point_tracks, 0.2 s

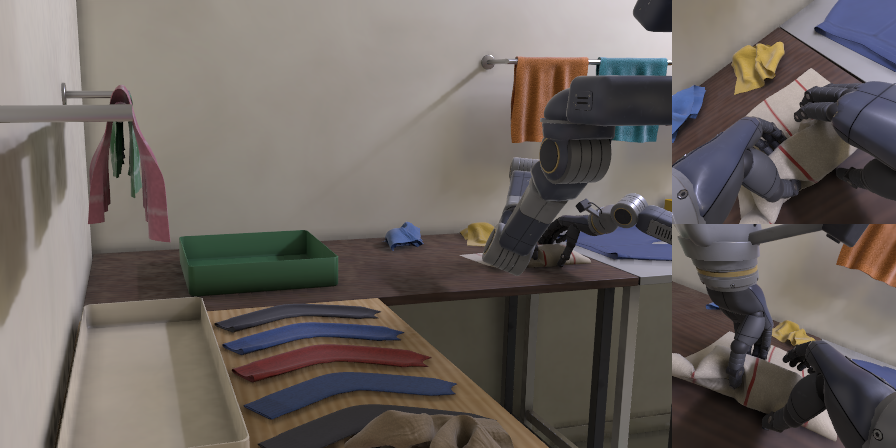R 559 69 1929, -45 80 40, -24 -53 81, 85, tips 15 -3 125, 21 96 125, 4 97 125, -12 97 122, -27 94 107. L 496 78 1924, 20 98 -1, 17 -5 -98, 54, tips 15 -13 125, 21 -83 126, 4 -81 126, -12 -77 122, -28 -78 109. Base. Camera 468, 0 -98 -19
0: (578.4, 212.3, 1.882)
1: (561.1, 261.4, 1.887)
2: (542.0, 238.5, 1.972)
3: (0.015, -0.003, 0.125)
4: (0.021, 0.096, 0.125)
5: (0.004, 0.097, 0.125)
6: (-0.012, 0.097, 0.122)
7: (-0.027, 0.094, 0.107)
10: (518.0, 207.7, 1.925)
11: (533.7, 253.2, 1.888)
12: (521.7, 253.4, 1.960)
13: (0.015, -0.013, 0.125)
14: (0.021, -0.083, 0.126)
15: (0.004, -0.081, 0.126)
16: (-0.012, -0.077, 0.122)
17: (-0.028, -0.078, 0.109)
base: (0.000, 0.000, 0.000)

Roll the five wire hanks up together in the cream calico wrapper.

0: (578.2, 212.7, 1.882)
1: (561.0, 261.8, 1.888)
2: (542.0, 238.9, 1.972)
3: (0.015, -0.003, 0.124)
5: (0.004, 0.097, 0.126)
7: (-0.028, 0.098, 0.105)
10: (518.1, 207.9, 1.925)
11: (533.5, 253.4, 1.889)
12: (521.9, 253.6, 1.959)
13: (0.015, -0.015, 0.125)
14: (0.021, -0.082, 0.126)
15: (0.004, -0.079, 0.125)
16: (-0.012, -0.076, 0.122)
17: (-0.028, -0.079, 0.109)
